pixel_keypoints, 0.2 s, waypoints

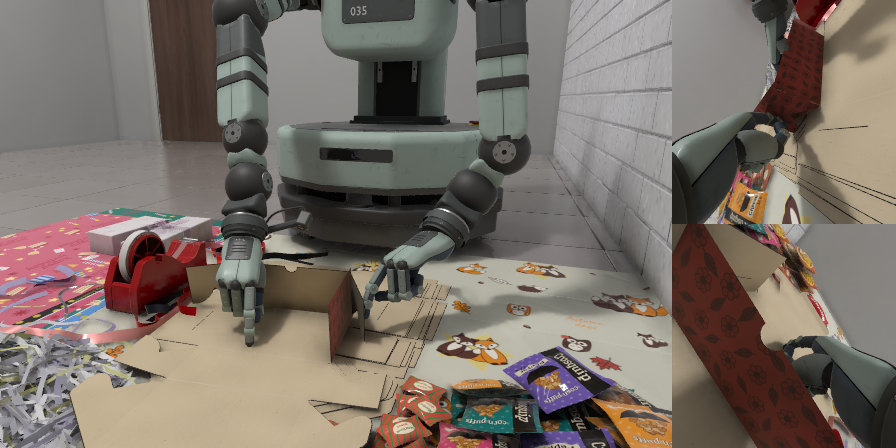R -119 135 635, 0 97 23, -2 23 -97, 0, tips 28 66 80, 23 91 102, 5 34 54, -8 32 49. L 85 120 616, -10 99 -3, 86 10 51, 0, tips 27 -65 79, 24 -88 103, 4 -34 54, -8 -31 49. Camera 307, 0 -97 -26

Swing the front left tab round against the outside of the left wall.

R411524505416643509414653509t500499501i500492502m500500500r500500500 L571493497566627497555627497t500500500i503487495m500500500r500500500
